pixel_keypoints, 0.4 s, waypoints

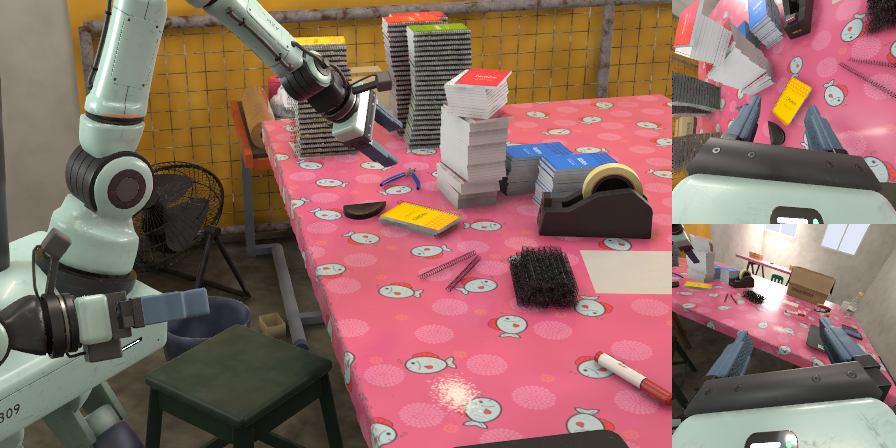R -173 90 1107, 89 -12 44, 43 -10 -90, 94. L 93 -141 1698, 64 42 64, -13 88 -45, 62. Camera 712, -2 -92 -38

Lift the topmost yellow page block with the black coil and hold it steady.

R241644500 L526349503558420517569361504
